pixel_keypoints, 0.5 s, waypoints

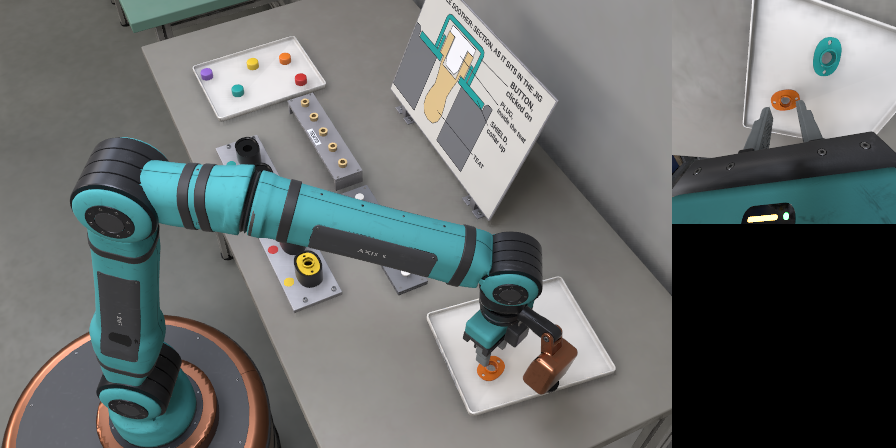R 252 203 1230, 4 63 77, 72 -55 42, 34. Camera 2003, -4 -63 -78

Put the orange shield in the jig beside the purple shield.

R662649527643721525664692524
